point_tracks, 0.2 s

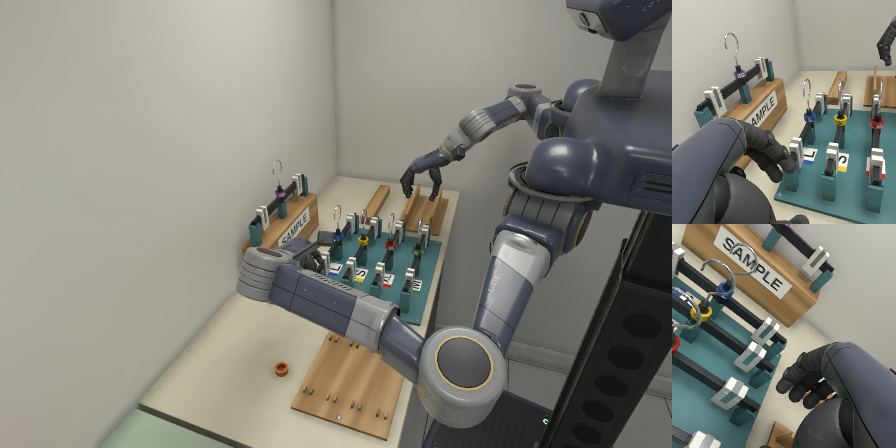R 237 -82 1105, 0 84 54, -94 -19 30, 49, tips 15 15 125, 21 79 125, 4 79 125, -13 80 122, -28 81 109. L -35 97 809, 46 52 72, 30 68 -67, 38, tips 15 -20 124, 24 -73 125, 6 -73 126, -10 -40 66, -22 -39 59. Base. Camera 698, -3 -85 -52
0: (424.6, 153.8, 1.040)
1: (431.9, 195.9, 1.095)
2: (407.2, 191.8, 1.115)
3: (0.015, 0.015, 0.125)
4: (0.021, 0.079, 0.125)
5: (0.004, 0.079, 0.125)
6: (-0.013, 0.080, 0.122)
7: (-0.028, 0.081, 0.109)
10: (285.9, 242.1, 0.723)
11: (321.9, 281.3, 0.790)
12: (314.4, 259.9, 0.829)
13: (0.015, -0.020, 0.124)
14: (0.024, -0.073, 0.125)
15: (0.006, -0.073, 0.126)
16: (-0.010, -0.040, 0.066)
17: (-0.022, -0.039, 0.059)
base: (0.000, 0.000, 0.000)

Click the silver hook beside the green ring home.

0: (419.3, 143.2, 1.073)
1: (427.9, 184.6, 1.125)
2: (403.8, 181.4, 1.147)
3: (0.015, 0.014, 0.125)
7: (-0.028, 0.082, 0.109)
13: (0.014, -0.020, 0.124)
14: (0.024, -0.074, 0.125)
17: (-0.021, -0.040, 0.059)
